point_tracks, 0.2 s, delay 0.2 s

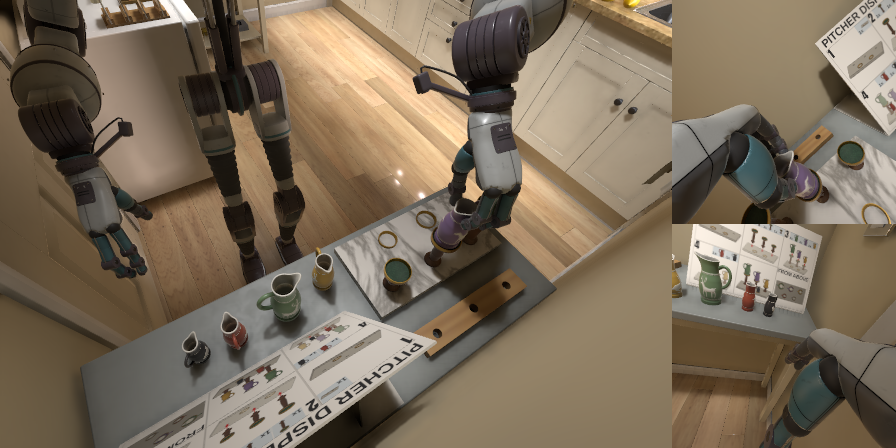R -415 35 690, 16 56 81, 20 79 -59, 119, tips 21 -14 152, 30 130 154, 6 130 155. L 226 -26 568, -4 58 81, -33 -78 54, 29, tips 22 -32 153, 30 -82 155, 6 -80 154. Base. Camera 640, 7 -57 -82
0: (97.5, 204.9, 0.593)
1: (144.5, 214.1, 0.731)
2: (134.7, 267.5, 0.649)
3: (0.021, -0.014, 0.152)
4: (0.030, 0.130, 0.154)
5: (0.006, 0.130, 0.155)
10: (494.0, 157.5, 0.470)
11: (456.7, 198.2, 0.581)
12: (471.9, 219.1, 0.555)
13: (0.022, -0.032, 0.153)
14: (0.030, -0.082, 0.155)
15: (0.006, -0.080, 0.154)
base: (0.000, 0.000, 0.000)

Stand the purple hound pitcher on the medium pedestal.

10: (492.7, 159.6, 0.474)
11: (458.1, 202.7, 0.580)
12: (468.6, 217.2, 0.562)
13: (0.024, -0.042, 0.151)
14: (0.030, -0.073, 0.152)
15: (0.006, -0.078, 0.153)
